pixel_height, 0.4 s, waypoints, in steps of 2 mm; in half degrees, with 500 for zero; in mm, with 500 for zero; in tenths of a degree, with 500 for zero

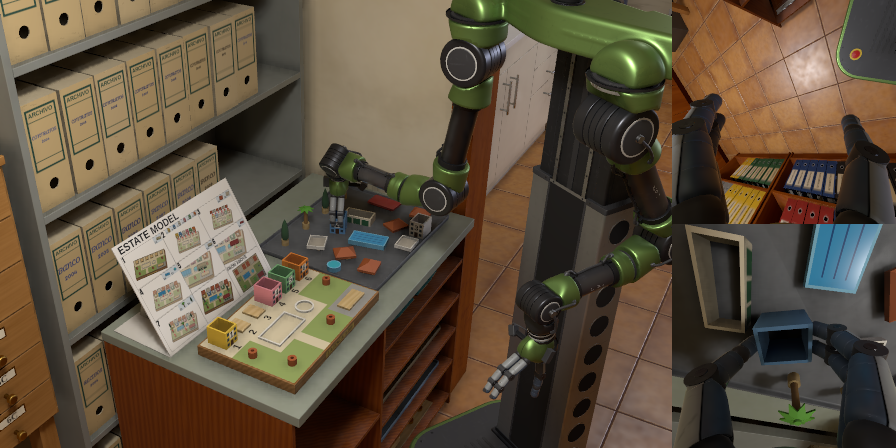R 13 1265 2128, 0 100 0, -13 0 -99, 52, tips 0 -34 145, 12 35 146, -12 35 146. L 402 1267 1372, -38 90 -22, 79 43 44, 126, tips 0 75 145, 12 -74 147, -12 -74 147. Base. Camera 2095, 0 52 85, 100 0 0

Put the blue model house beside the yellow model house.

R337213419500500500484t500513497i500490498m500490498 L513390414 B500500500
